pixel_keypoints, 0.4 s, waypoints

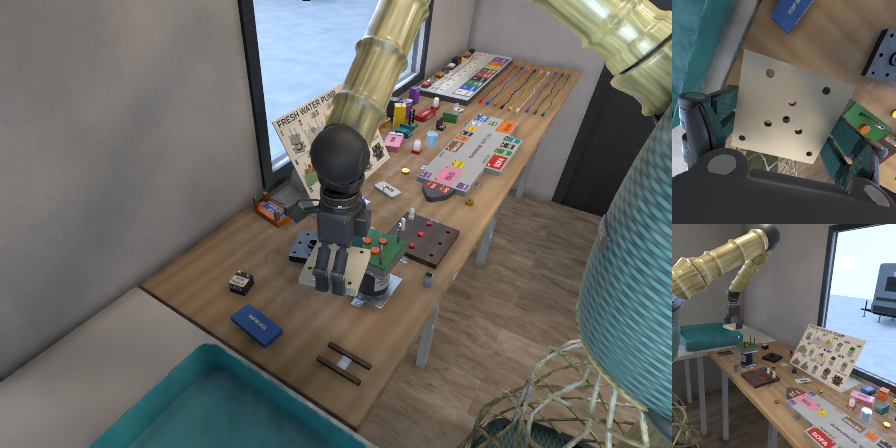R 8 78 758, 1 78 63, 30 -60 74, 104. Base. Camera 744, 0 -78 -63

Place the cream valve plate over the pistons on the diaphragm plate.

R503484500494594507512532494 B500500385
